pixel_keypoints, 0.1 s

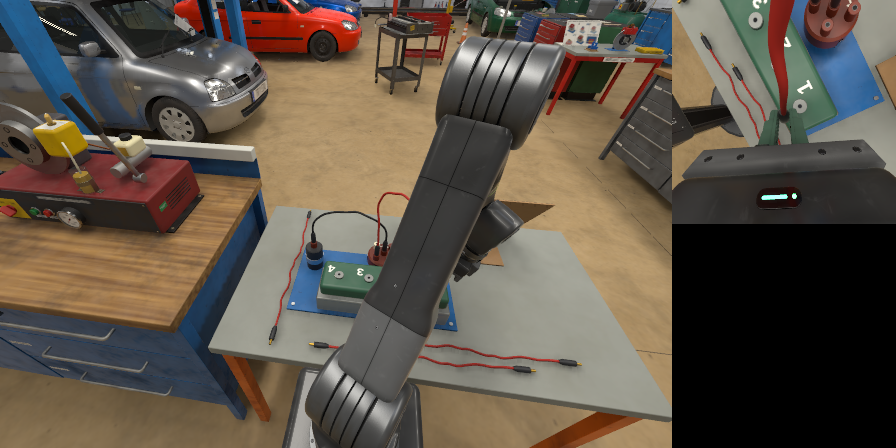R 268 144 772, -34 64 69, 52 -48 70, 15. Base. Camera 802, 0 -75 -67

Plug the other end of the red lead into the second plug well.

R616538510580571517582564504 B500500500
